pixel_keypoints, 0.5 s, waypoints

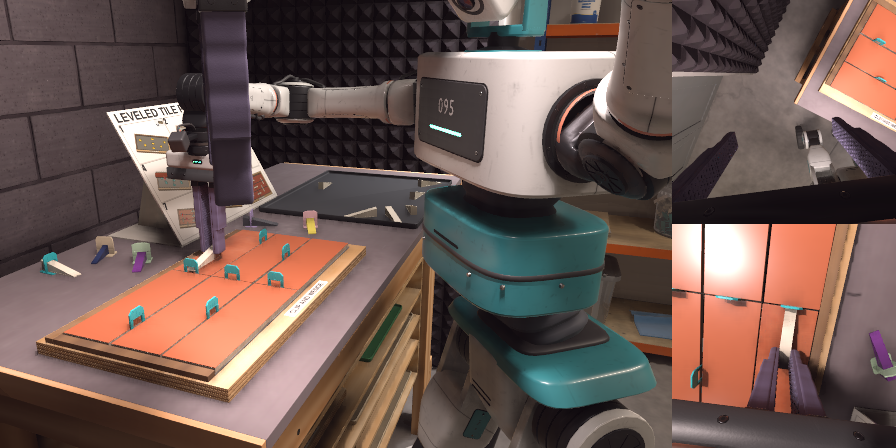R -216 36 937, 1 95 30, -93 -11 35, 14. L -84 -45 416, 0 95 31, -24 -30 92, 128. Base. Camera 1277, -1 -95 -31

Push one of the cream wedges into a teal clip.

R367432487378534490368532485 L379164501 B500500500
